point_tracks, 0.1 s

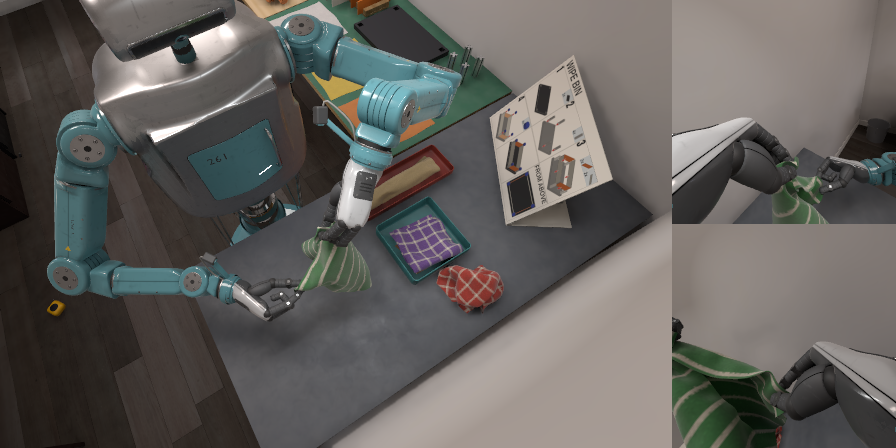R -79 135 774, 92 -36 15, 39 82 -43, 0, tips 16 40 123, 17 54 124, 7 45 63. L -16 8 624, -45 45 77, -9 -88 46, 0, tips 16 -44 122, 20 -57 125, 4 -52 123. Base. Camera 1781, -5 -44 -90
0: (243.2, 309.1, 0.756)
1: (295.9, 282.7, 0.778)
2: (299.1, 291.1, 0.770)
3: (0.016, 0.040, 0.123)
4: (0.017, 0.054, 0.124)
5: (0.007, 0.045, 0.063)
10: (360.5, 191.6, 0.531)
11: (324.9, 222.8, 0.629)
12: (325.8, 233.2, 0.620)
13: (0.016, -0.044, 0.122)
14: (0.020, -0.057, 0.125)
15: (0.004, -0.052, 0.123)
base: (0.000, 0.000, 0.000)

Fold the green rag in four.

0: (243.3, 318.0, 0.741)
1: (293.1, 283.9, 0.771)
2: (297.6, 291.7, 0.763)
3: (0.018, 0.062, 0.113)
4: (0.020, 0.033, 0.114)
10: (366.1, 189.3, 0.535)
11: (329.7, 220.9, 0.632)
12: (330.9, 231.2, 0.623)
13: (0.018, -0.062, 0.114)
14: (0.020, -0.041, 0.118)
15: (0.004, -0.048, 0.121)
